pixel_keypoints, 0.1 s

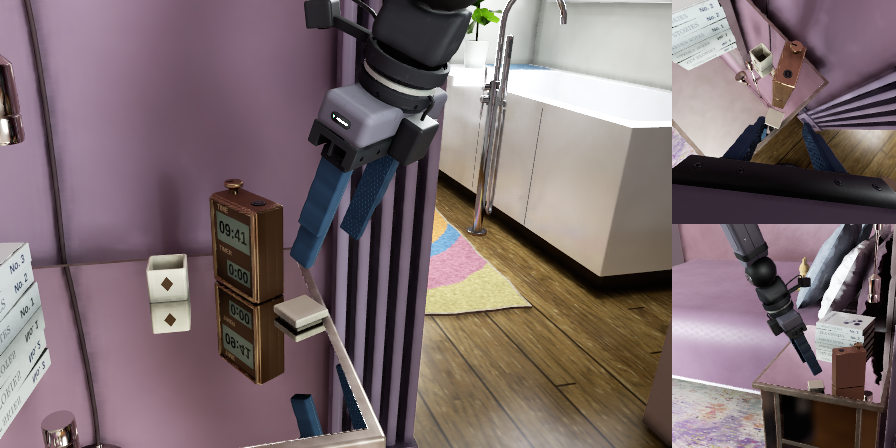R -5 13 563, -32 74 59, 60 -32 73, 70. Camera 310, 3 -93 -37

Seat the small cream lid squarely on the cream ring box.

R525405501451567510512523503
